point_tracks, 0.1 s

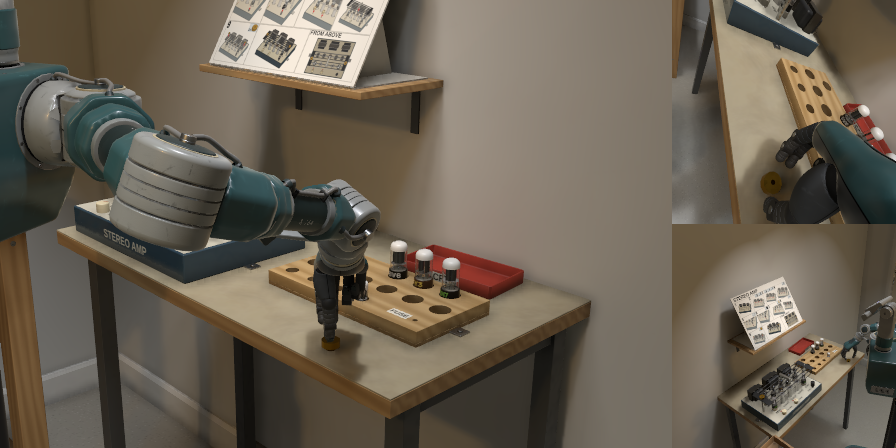R -10 144 1245, 0 95 30, -5 -30 95, 42, tips 15 18 124, 24 75 125, 7 75 125, -10 40 66, -22 39 59. Base. Camera 1361, 1 -95 -31
0: (328.0, 244.0, 1.209)
1: (328.7, 331.3, 1.215)
2: (327.1, 313.9, 1.274)
3: (0.015, 0.018, 0.124)
4: (0.024, 0.075, 0.125)
5: (0.007, 0.075, 0.125)
6: (-0.010, 0.040, 0.066)
7: (-0.022, 0.039, 0.059)
base: (0.000, 0.000, 0.000)

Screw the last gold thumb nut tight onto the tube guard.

0: (330.8, 257.3, 1.216)
1: (331.6, 344.0, 1.223)
2: (329.6, 326.1, 1.281)
5: (0.007, 0.076, 0.126)
6: (-0.010, 0.041, 0.065)
7: (-0.022, 0.040, 0.059)
